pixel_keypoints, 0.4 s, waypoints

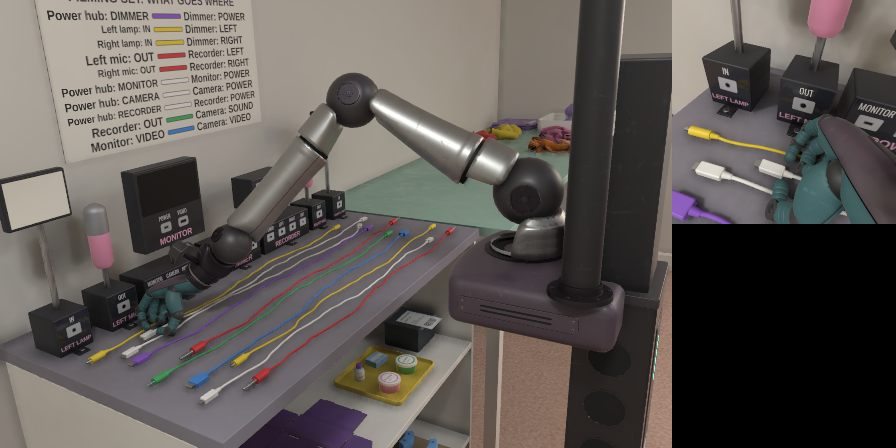R -352 214 1122, -25 96 -12, -84 -16 52, 12, tips 18 29 106, 17 67 107, 6 44 74, -10 40 67, -21 39 60. Base. Camera 519, -5 -95 -30

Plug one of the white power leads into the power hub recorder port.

R334564495323658493310651496t499499501i500498500m500500500r500500501l500500500 B500500500
